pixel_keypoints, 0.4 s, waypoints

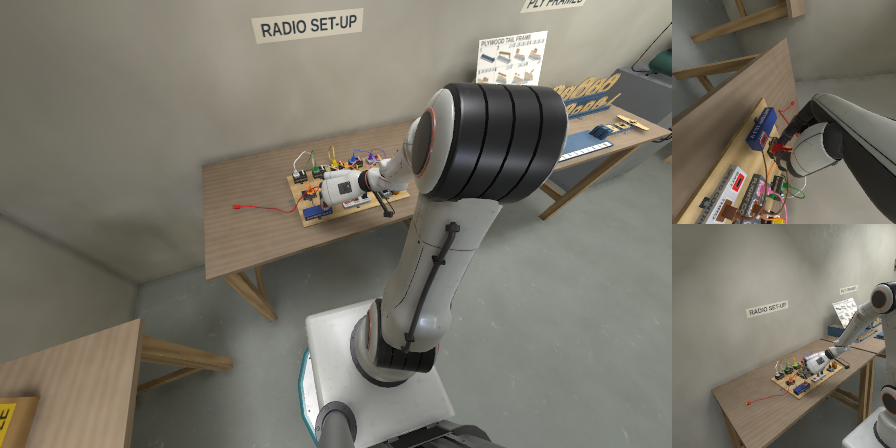R -22 -102 842, -24 -8 97, -94 26 -21, 0, tips 20 52 176, 24 83 178, 9 64 89, -14 60 80, -31 59 72. Base. Camera 715, 0 -58 -81

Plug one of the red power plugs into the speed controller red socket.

R521455523510453516505454513t510536484i506462481m500499501r500500500l501499501 B500499500
